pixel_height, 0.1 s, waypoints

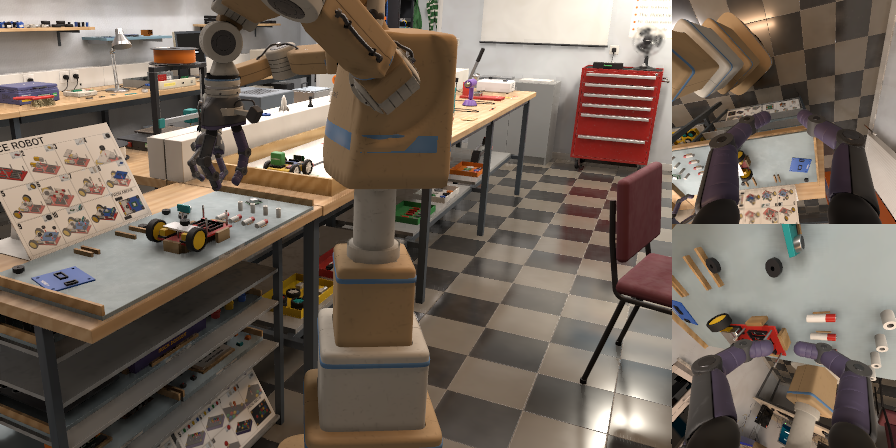R -360 471 1759, -2 86 -51, 69 38 61, 21, tips 0 -19 130, 0 18 131. L -190 287 1096, 0 100 0, -58 0 -81, 31, tips 0 24 146, 0 -23 147. Base. Camera 588, 0 32 95, 100 -2 0

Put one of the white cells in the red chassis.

R207183115512502497499t500500500i500501501 L226178302500500500501t500500500i500500500 B500500499
